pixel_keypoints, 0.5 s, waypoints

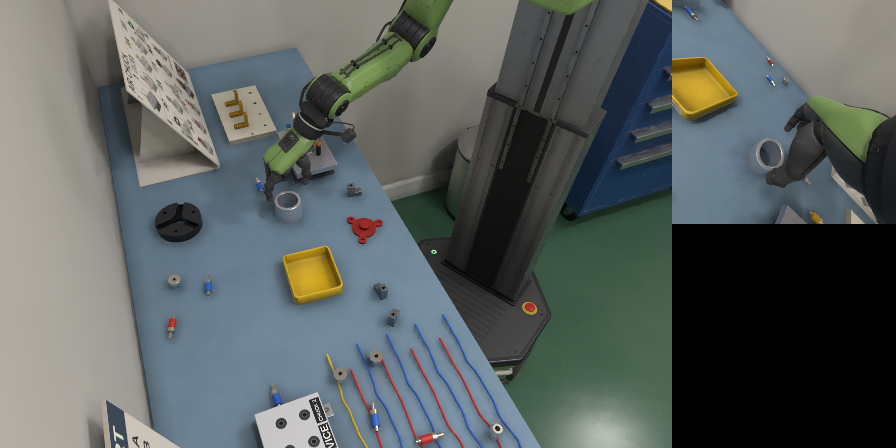R -104 -78 1180, -5 60 80, -83 42 -36, 49, tips 15 3 124, 15 90 125, 6 44 75, -10 40 66. Base. Camera 927, 1 -66 -76

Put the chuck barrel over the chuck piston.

R450408528463454525440472527t500500500i500500500m499500499r500500500 B500500500
